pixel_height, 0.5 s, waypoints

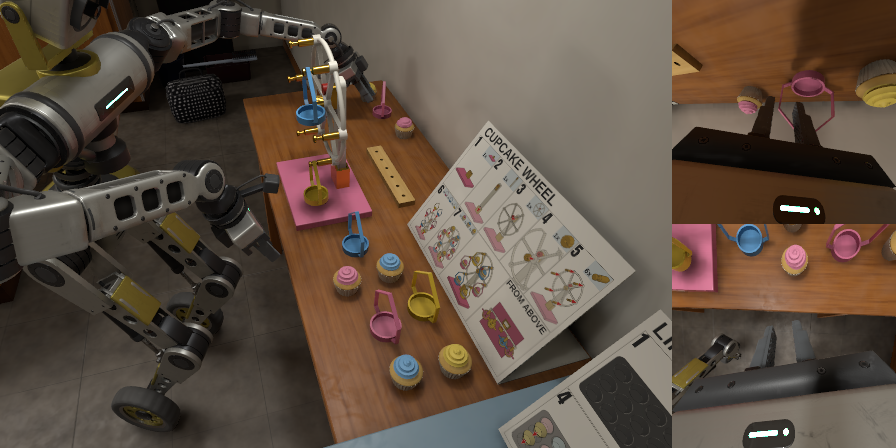R -124 612 566, 39 90 17, 50 -5 -86, 24. L 101 683 1266, 57 81 -12, 20 0 98, 26. Base. Camera 768, 0 70 72, 100 0 0

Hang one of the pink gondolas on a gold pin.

L383110039500483501500 B500500500
